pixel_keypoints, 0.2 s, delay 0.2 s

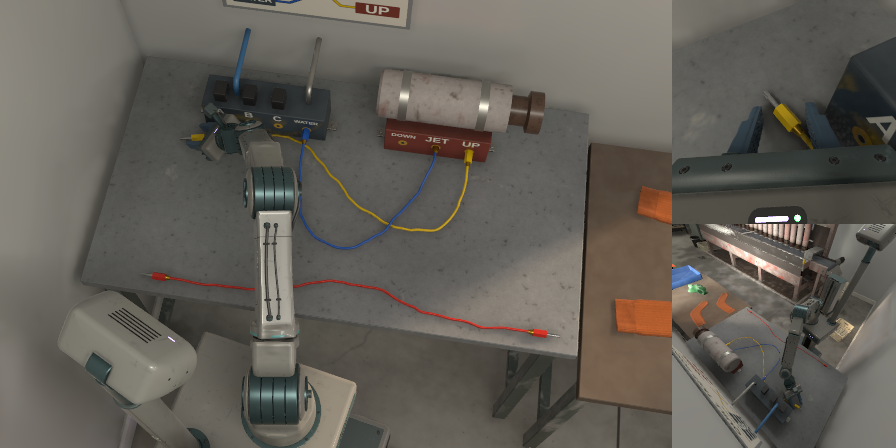R -337 -215 2133, -66 -10 75, 52 -78 34, 45. Base. Camera 2743, -1 -41 -91

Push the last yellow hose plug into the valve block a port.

R390373504355385504370355504 B500500500
